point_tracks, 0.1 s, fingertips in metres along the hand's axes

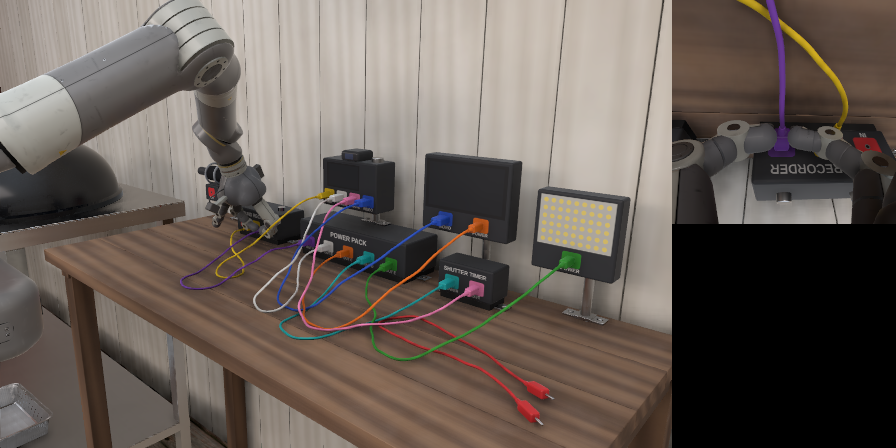R -181 19 1332, 24 78 57, -75 -23 63, 9, tips 0 -19 157, 30 126 155, 0 14 159, -30 126 156. Base. Camera 392, 0 -97 -25
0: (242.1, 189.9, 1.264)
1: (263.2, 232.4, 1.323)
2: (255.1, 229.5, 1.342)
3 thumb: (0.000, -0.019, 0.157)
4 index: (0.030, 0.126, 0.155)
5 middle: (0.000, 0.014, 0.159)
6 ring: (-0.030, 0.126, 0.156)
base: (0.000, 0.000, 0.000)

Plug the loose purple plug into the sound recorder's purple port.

0: (245.2, 190.8, 1.272)
1: (265.0, 232.8, 1.333)
2: (259.5, 230.8, 1.346)
3 thumb: (0.000, -0.007, 0.150)
4 index: (0.030, 0.127, 0.155)
5 middle: (0.000, -0.005, 0.149)
6 ring: (-0.030, 0.126, 0.155)
